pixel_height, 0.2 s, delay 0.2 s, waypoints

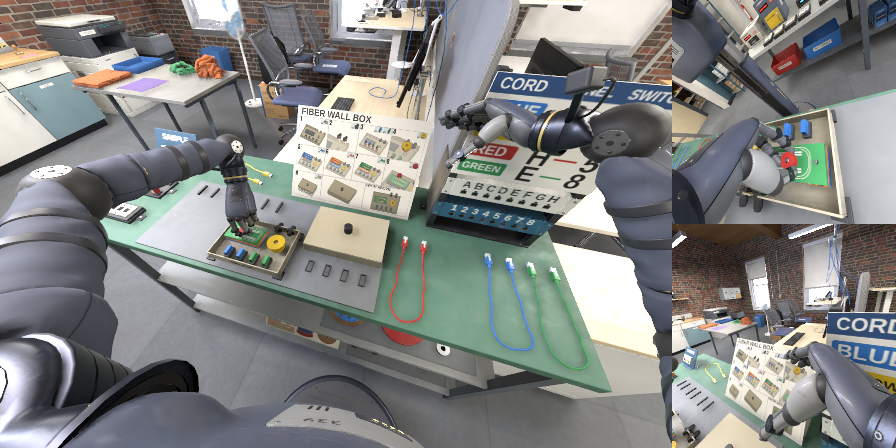R 225 229 422, -71 65 27, 9 -30 95, 96, tips 15 -12 123, 21 106 124, 4 106 125, -13 107 122, -28 104 102. L -268 507 418, 0 100 0, -19 0 98, 12, tips 18 -31 124, 27 -61 126, 1 -53 123, -9 -41 58, -21 -40 53. Base. Camera 561, 0 76 65, 100 0 0

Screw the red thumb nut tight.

R448138333 L244228055500533500488t501460479i492527487m504511493r499499499l500498498 B500500500
